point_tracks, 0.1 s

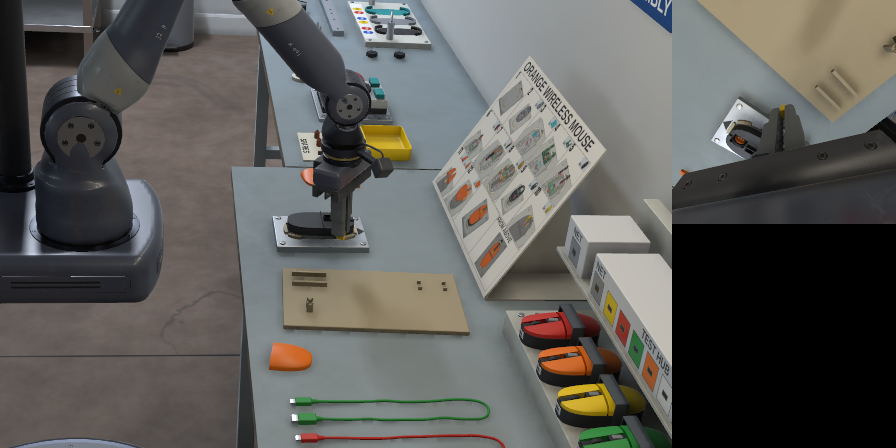R 8 4 1761, -3 87 48, -48 41 -77, 6. Base. Camera 1697, 8 -88 -46
0: (342.1, 158.2, 1.702)
1: (343.5, 222.4, 1.770)
2: (335.9, 229.1, 1.751)
base: (0.000, 0.000, 0.000)

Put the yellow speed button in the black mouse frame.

0: (337.0, 145.4, 1.727)
1: (337.6, 208.0, 1.797)
2: (334.4, 214.1, 1.780)
